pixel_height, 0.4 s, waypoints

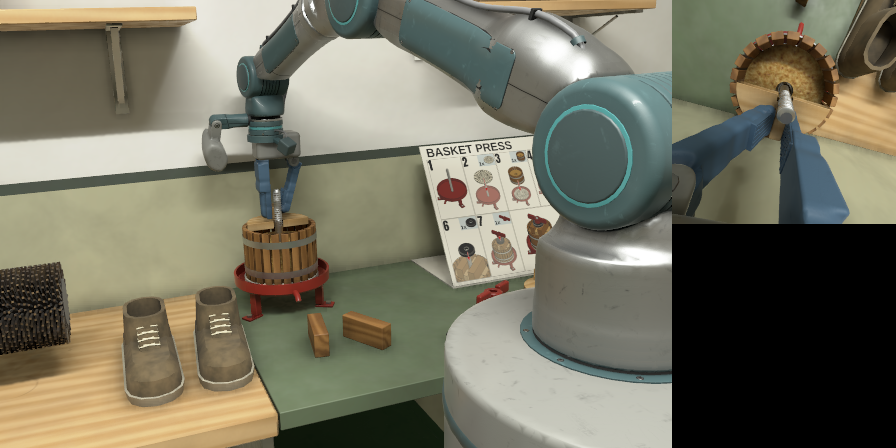R -135 291 1169, -1 100 0, -94 -1 -34, 13. Base. Camera 470, -1 26 96, 100 4 0

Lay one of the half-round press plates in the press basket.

R270216168500500500487 B500500500
